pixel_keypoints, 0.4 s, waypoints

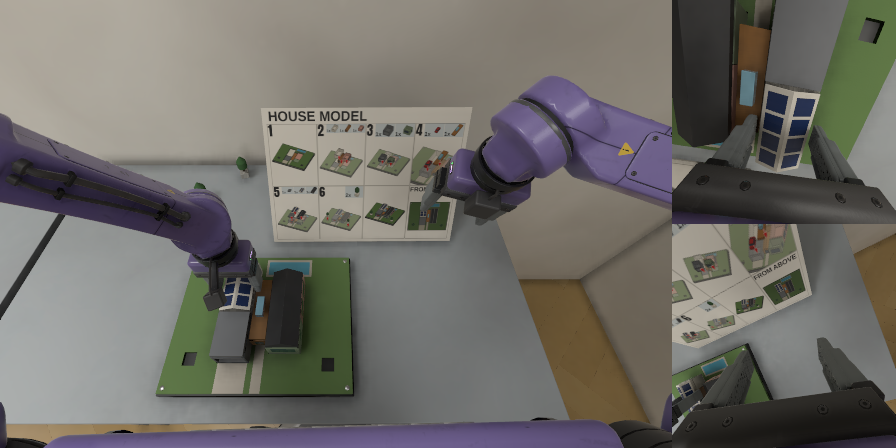R 190 -26 496, -5 32 95, 97 25 -3, 80. L -190 114 602, 0 57 82, -100 0 0, 66. Base. Head -1 55. Camera 1434, 0 -57 -82

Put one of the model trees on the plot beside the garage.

R655423500586464501647487499 L375496470379551475412551474 B500500500
